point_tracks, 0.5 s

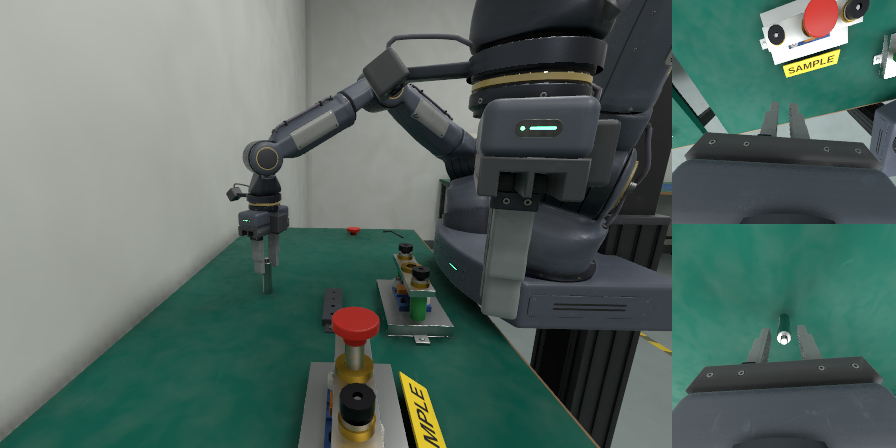R -149 86 688, -1 97 23, 43 -20 88, 38. L 114 47 225, -1 97 23, 37 -21 90, 15. Base. Camera 314, 1 -97 -23
0: (263.6, 208.0, 0.660)
1: (257.1, 267.3, 0.662)
2: (273.8, 258.8, 0.713)
10: (522.9, 109.7, 0.197)
11: (495.6, 280.6, 0.241)
12: (499.8, 300.6, 0.209)
base: (0.000, 0.000, 0.000)

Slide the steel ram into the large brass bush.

0: (263.6, 208.0, 0.660)
1: (262.9, 264.4, 0.679)
2: (268.6, 261.4, 0.697)
10: (522.5, 109.8, 0.197)
11: (495.4, 280.7, 0.241)
12: (499.6, 300.6, 0.209)
